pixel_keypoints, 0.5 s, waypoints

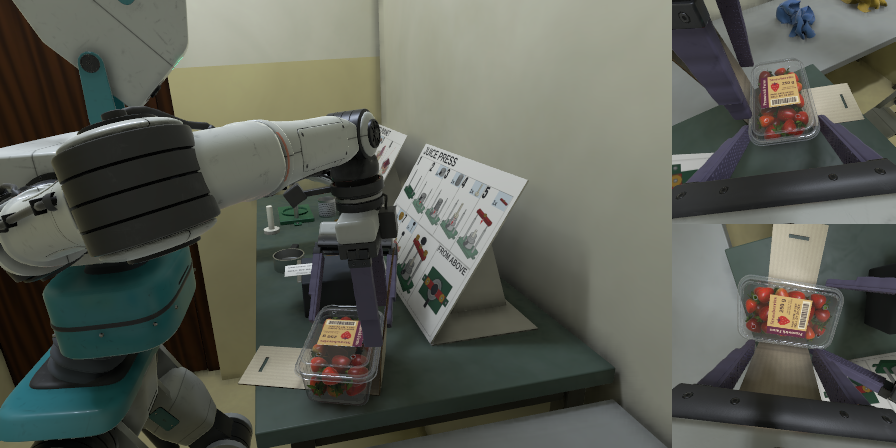R 59 132 610, 16 94 30, 19 -33 93, 95. L 24 154 697, -9 90 -43, -98 0 20, 112. Base. Camera 424, -6 -95 -32

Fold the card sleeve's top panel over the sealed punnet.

R529521500534676489543603512 L518538501478637500550641502 B500500500
